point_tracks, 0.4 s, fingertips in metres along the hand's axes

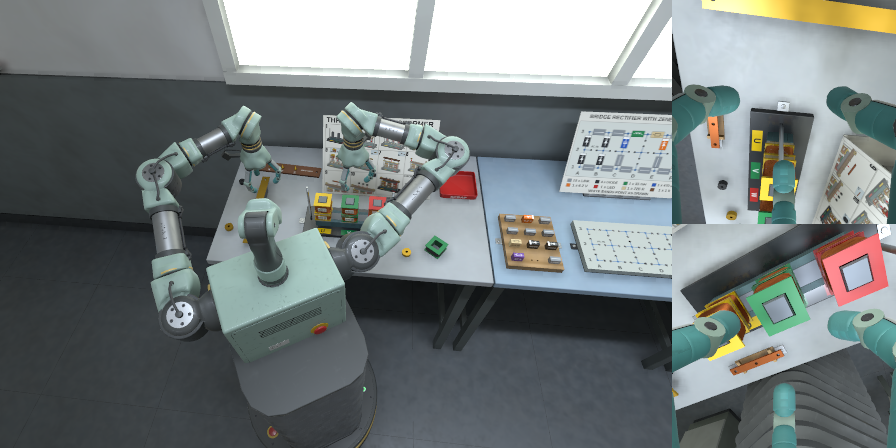R 56 -147 1260, 3 59 81, 47 70 -53, 67, tips 0 -42 146, 36 21 146, -36 21 146. L -245 -145 1284, 4 58 81, -51 -69 52, 68, tips 0 41 147, 37 -21 147, -37 -22 147. Base. Camera 1175, -3 -59 -81
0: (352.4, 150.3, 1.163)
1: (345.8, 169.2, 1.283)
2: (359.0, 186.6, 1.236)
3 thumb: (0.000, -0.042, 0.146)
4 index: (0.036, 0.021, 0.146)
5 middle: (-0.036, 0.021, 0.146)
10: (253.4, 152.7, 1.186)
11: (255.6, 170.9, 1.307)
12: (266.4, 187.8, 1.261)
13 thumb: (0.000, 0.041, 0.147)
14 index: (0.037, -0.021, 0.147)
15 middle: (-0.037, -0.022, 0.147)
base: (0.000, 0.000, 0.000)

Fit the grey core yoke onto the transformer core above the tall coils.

0: (323.7, 144.5, 1.243)
1: (317.8, 165.2, 1.356)
2: (333.6, 176.3, 1.323)
3 thumb: (0.000, -0.039, 0.147)
4 index: (0.033, 0.019, 0.146)
5 middle: (-0.033, 0.019, 0.147)
10: (246.0, 177.9, 1.249)
11: (243.7, 197.6, 1.357)
12: (263.7, 205.2, 1.334)
13 thumb: (0.000, 0.040, 0.146)
14 index: (0.034, -0.020, 0.147)
15 middle: (-0.035, -0.020, 0.147)
